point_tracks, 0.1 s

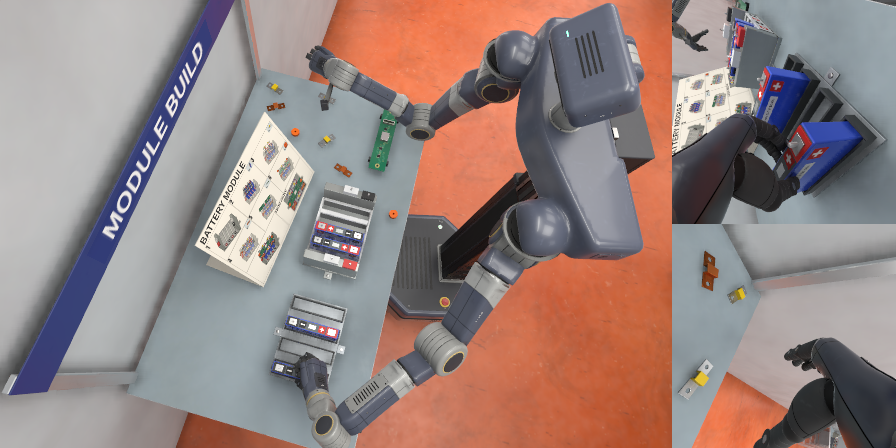R -26 -508 1334, 28 -27 92, -87 -48 12, 96, tips 15 -13 123, 21 106 124, 4 106 125, -13 107 122, -28 104 102. L -94 398 1080, -59 22 78, -23 88 -42, 21, tips 16 -29 124, 24 -66 125, 7 -65 125, -10 -41 58, -21 -40 53. Base. Camera 1244, 5 -33 -94
0: (315.2, 64.8, 1.224)
1: (342.3, 76.0, 1.327)
2: (311.7, 60.6, 1.342)
3: (0.015, -0.013, 0.123)
4: (0.021, 0.106, 0.124)
5: (0.004, 0.106, 0.125)
6: (-0.013, 0.107, 0.122)
7: (-0.028, 0.104, 0.102)
10: (325.4, 375.9, 0.987)
11: (297.5, 380.9, 1.071)
12: (301.6, 364.8, 1.088)
13: (0.016, -0.029, 0.124)
14: (0.024, -0.066, 0.125)
15: (0.007, -0.065, 0.125)
16: (-0.010, -0.041, 0.058)
17: (-0.021, -0.040, 0.053)
base: (0.000, 0.000, 0.000)

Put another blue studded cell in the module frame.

0: (315.2, 64.8, 1.223)
1: (342.4, 76.0, 1.327)
2: (311.8, 60.5, 1.341)
10: (325.6, 376.2, 0.966)
11: (297.8, 378.4, 1.054)
12: (300.5, 367.9, 1.065)
13: (0.018, -0.060, 0.111)
14: (0.022, -0.050, 0.119)
15: (0.006, -0.049, 0.118)
16: (-0.010, -0.041, 0.057)
17: (-0.021, -0.040, 0.052)
